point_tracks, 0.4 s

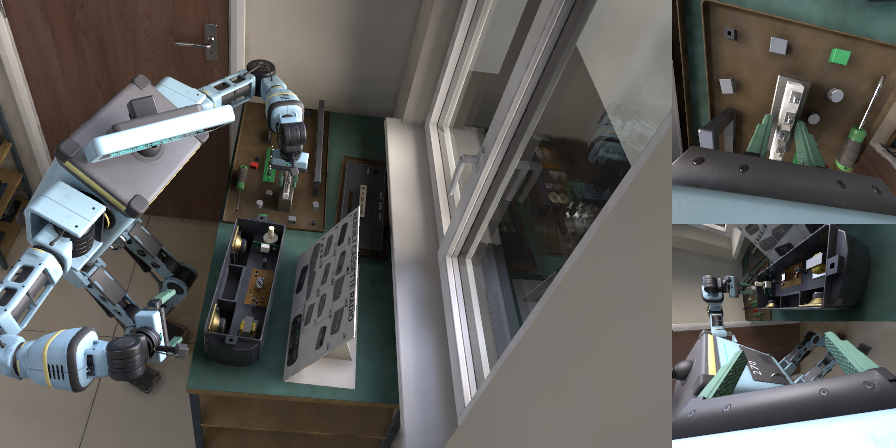R -383 218 1390, 19 -25 95, 7 97 24, 108. L -158 -135 1937, -13 65 75, -99 -13 -6, 31. Base. Camera 1461, 13 -65 -75
0: (146.4, 338.3, 1.276)
1: (168.0, 290.4, 1.375)
2: (175.5, 341.4, 1.406)
10: (289.4, 154.5, 1.847)
11: (278.8, 180.5, 1.935)
12: (294.4, 182.6, 1.939)
base: (0.000, 0.000, 0.000)

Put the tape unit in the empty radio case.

10: (289.3, 155.1, 1.849)
11: (282.1, 181.5, 1.938)
12: (291.0, 182.8, 1.940)
